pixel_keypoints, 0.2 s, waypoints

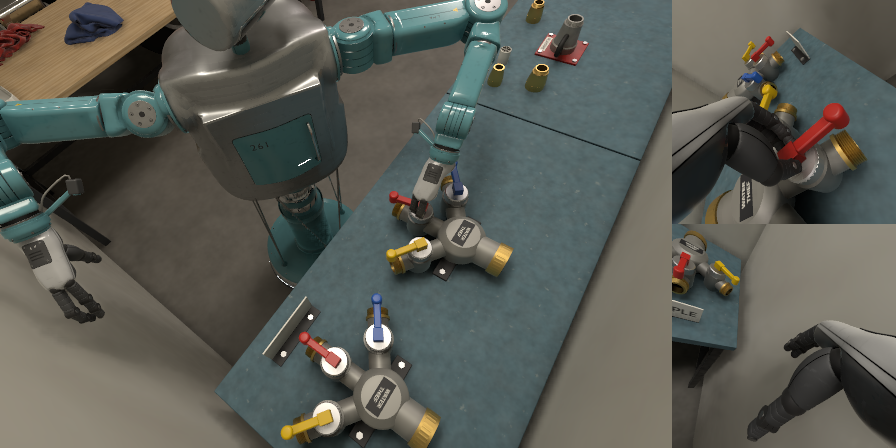R -453 115 664, 12 49 86, 33 80 -50, 96, tips 15 -12 123, 21 106 124, 4 106 125. L 214 -44 878, 12 49 86, 46 -80 39, 16, tips 15 -30 124, 24 -61 125, 7 -61 125. Base. Camera 878, -12 -49 -86

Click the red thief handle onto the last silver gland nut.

R207550499t500500500 L589427500586467496583475504t504465485i497515494m499515493 B500500500
